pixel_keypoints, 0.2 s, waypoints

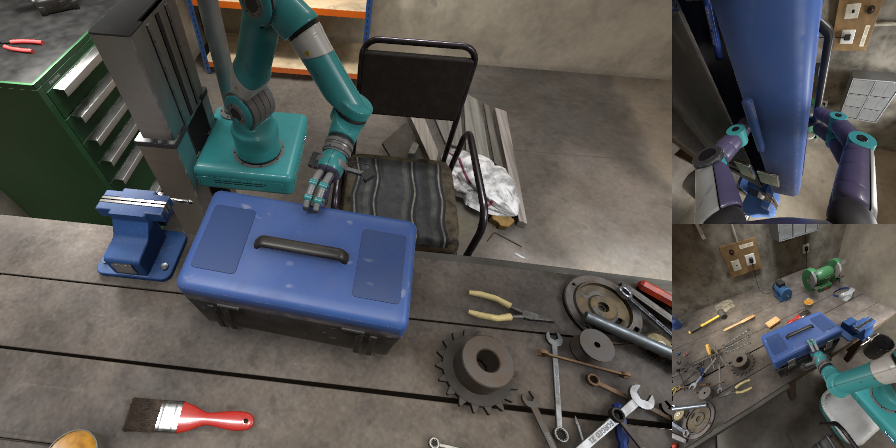R -42 -25 695, -33 92 -23, -5 -26 -97, 62, tips 0 -39 123, 10 36 123, -10 37 123. Camera 728, 3 -59 -81

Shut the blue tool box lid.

R499399517481486519476471528t500503499i500500500m500500500
